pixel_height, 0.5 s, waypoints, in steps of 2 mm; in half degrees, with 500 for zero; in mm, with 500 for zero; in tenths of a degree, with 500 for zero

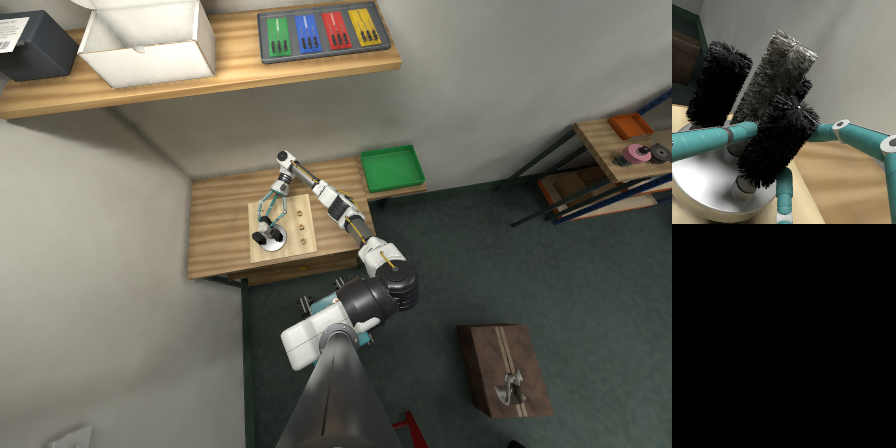R -328 962 379, -39 26 -88, -91 -1 41, 43, tips 0 -32 199, 22 12 198, -22 13 198. Base. Camera 1866, 0 93 36, 100 0 0

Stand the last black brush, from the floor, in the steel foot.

R264221452500500500505t500497500i502502500m498502500 B500500500
